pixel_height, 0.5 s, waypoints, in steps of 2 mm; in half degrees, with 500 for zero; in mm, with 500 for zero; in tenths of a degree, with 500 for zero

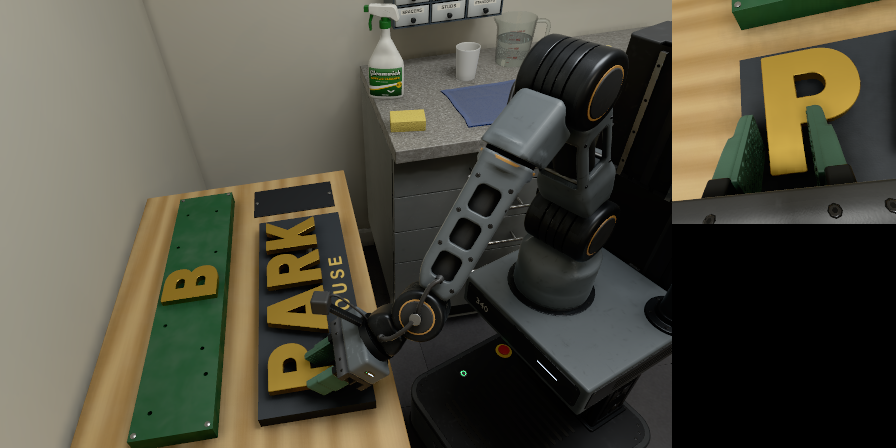R -80 616 378, -80 59 -10, -12 0 99, 36. Base. Camera 1523, -6 65 75, 100 9 0

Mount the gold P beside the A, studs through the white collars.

R317361466500499500539 B500500500
